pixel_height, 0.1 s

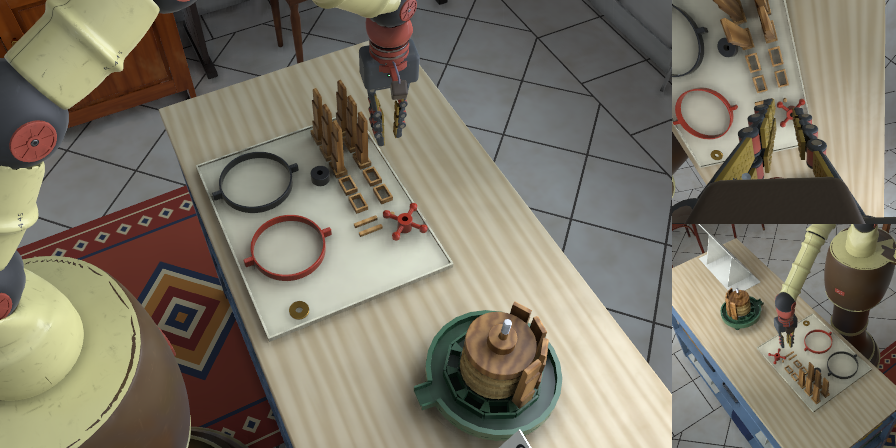R 49 940 897, 0 100 -1, 98 0 20, 22. Base. Camera 1163, -4 81 59, 100 5 0

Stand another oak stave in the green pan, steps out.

R374111213501486500500 B500500500
